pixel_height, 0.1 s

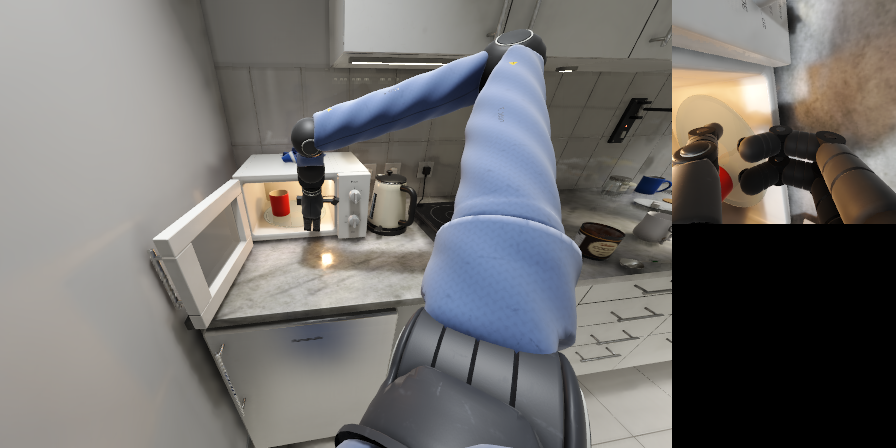R -83 414 714, -5 92 38, -4 38 -93, 45, tips 0 -92 176, 15 -25 119, -15 -25 119. Camera 438, 0 49 87, 100 0 0

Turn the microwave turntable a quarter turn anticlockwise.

R312225038499500500499t500501500i500500500m500500500
